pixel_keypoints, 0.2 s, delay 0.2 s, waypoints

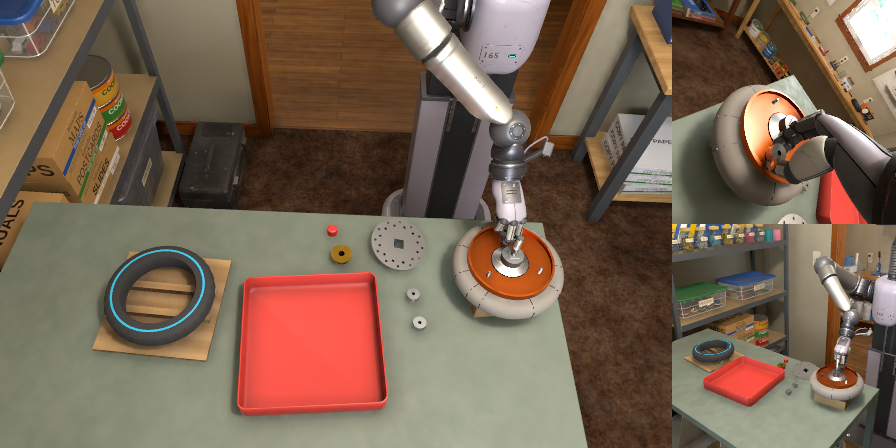R 326 13 1052, 1 58 81, 6 81 -58, 16, tips 13 25 104, 20 54 105, 4 54 105, -9 36 47. Base. Camera 984, 0 -58 -81

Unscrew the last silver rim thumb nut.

R684451501664503497669516505t500522491i499489496m501488494r500499501 B500500500
